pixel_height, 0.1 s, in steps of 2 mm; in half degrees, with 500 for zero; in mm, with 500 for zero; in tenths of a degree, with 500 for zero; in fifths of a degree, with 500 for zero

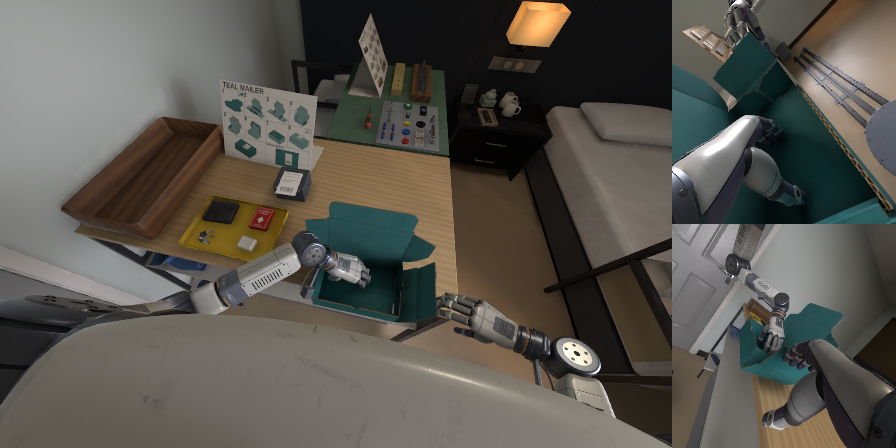R 292 633 111, -49 82 31, -69 -58 43, 82, tips 15 -2 124, 21 96 125, 4 95 125, -12 97 122, -28 96 107. L 35 706 240, 2 100 8, -98 1 20, 87, tips 15 5 125, 20 -98 125, 4 -98 125, -13 -99 122, -27 -98 106. Base. Head 11 57. Camera 1602, 0 84 54, 100 0 0

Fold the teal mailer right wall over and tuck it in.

R434304496496486494501t500501500m500501500r500499500l500500500 L344282439499501502499t500499500i501500500m500500501r500500500l499498500 B500500500
